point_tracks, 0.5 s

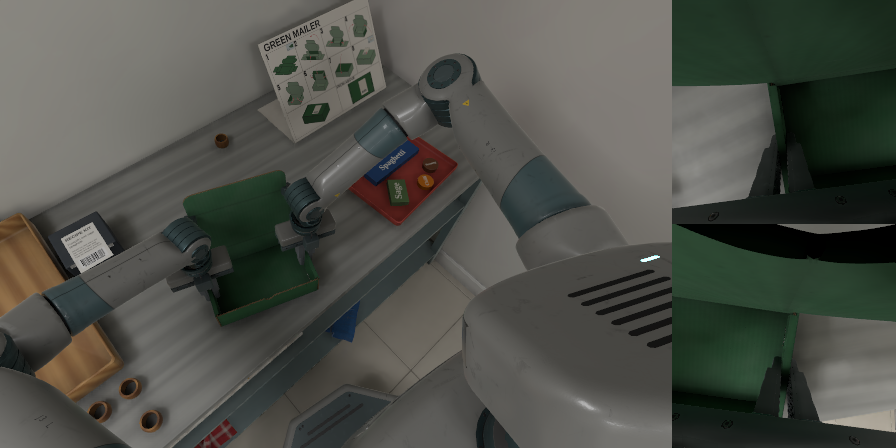R -80 86 1031, -8 52 85, 91 -31 27, 9. L -296 166 966, -8 52 85, 91 -31 27, 9. Base. Camera 961, 7 -52 -85
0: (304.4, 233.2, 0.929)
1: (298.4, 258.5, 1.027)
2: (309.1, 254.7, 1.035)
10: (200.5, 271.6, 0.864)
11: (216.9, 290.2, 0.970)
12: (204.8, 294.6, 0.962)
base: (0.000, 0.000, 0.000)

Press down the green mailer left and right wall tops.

0: (303.8, 221.2, 0.884)
1: (290.2, 252.1, 0.978)
2: (320.7, 240.6, 0.997)
10: (196.3, 260.0, 0.821)
11: (219.3, 279.5, 0.931)
12: (191.0, 288.8, 0.912)
base: (0.000, 0.000, 0.001)
